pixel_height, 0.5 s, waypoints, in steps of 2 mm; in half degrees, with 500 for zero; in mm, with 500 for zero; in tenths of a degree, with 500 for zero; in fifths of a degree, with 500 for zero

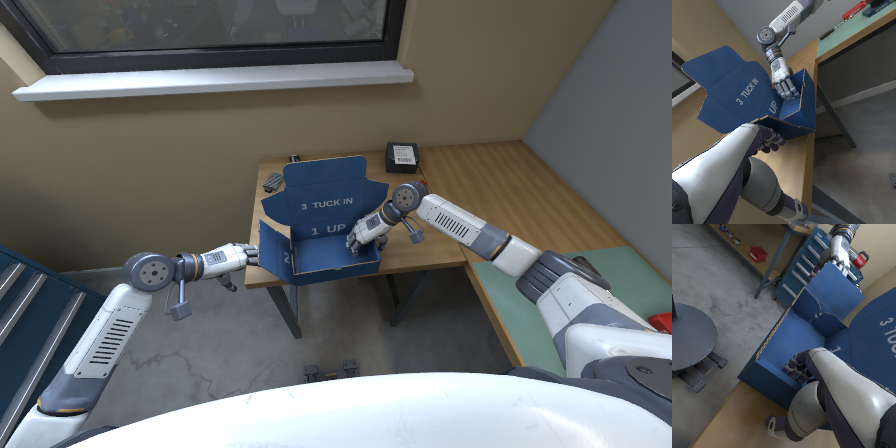R 99 622 385, 8 100 2, -98 8 -18, 60, tips 15 9 124, 21 84 125, 4 85 125, -13 85 121, -28 87 109. L -227 577 278, 19 97 12, -80 22 -56, 87, tips 15 4 125, 21 -99 126, 4 -97 126, -12 -101 121, -28 -101 104. Base. Head -7 52. Camera 1502, 0 79 62, 100 0 0

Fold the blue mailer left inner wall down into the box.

R368251435500500497501t500500500i500502500m500501501r500500500l500500500 L253261473510531482456t500478500i500523500m500524500r500525500l500518506 B500500500
